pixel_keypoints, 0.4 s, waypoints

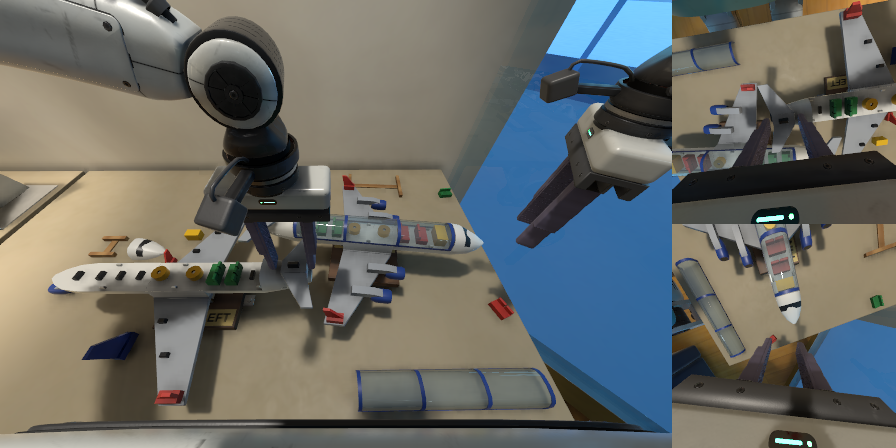R 312 5 362, 0 66 75, 50 -65 57, 45. L -71 58 364, 0 65 76, -100 0 0, 51. Base. Head 0 49. Camera 476, 0 -66 -75

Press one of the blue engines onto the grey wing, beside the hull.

R754408499 L405364396416474435450480414 B500500500 E500500
